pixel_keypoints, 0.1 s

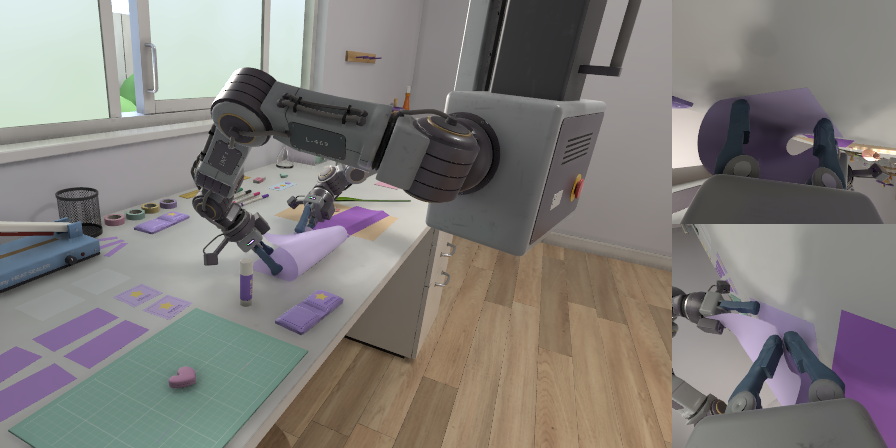R -83 17 1044, -41 73 -55, 15 65 75, 1. L -137 74 911, 54 68 50, -34 -37 87, 72. Base. Camera 421, 9 -93 -36

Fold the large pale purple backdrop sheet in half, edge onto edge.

R486463502464512505465517500 L394490495428536492436562498 B500500500
